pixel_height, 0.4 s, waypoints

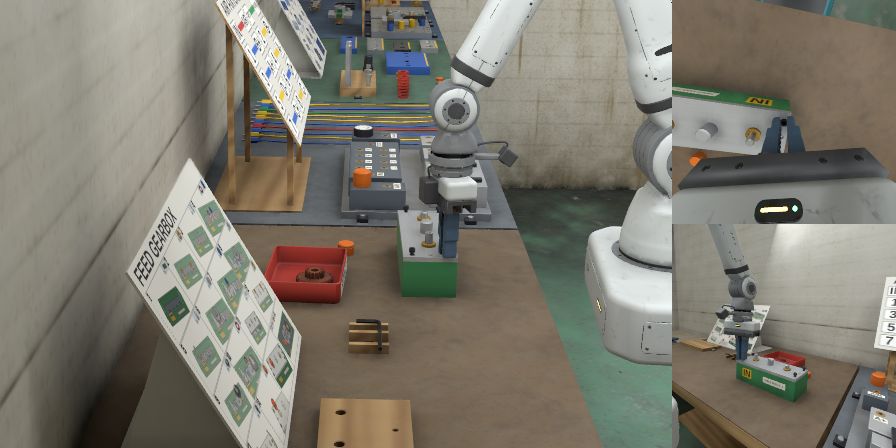R 178 593 1617, 0 100 0, 23 0 -97, 8. Base. Camera 672, 0 33 95, 100 -1 0

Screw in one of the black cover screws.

R447247079500451500515 B500500500
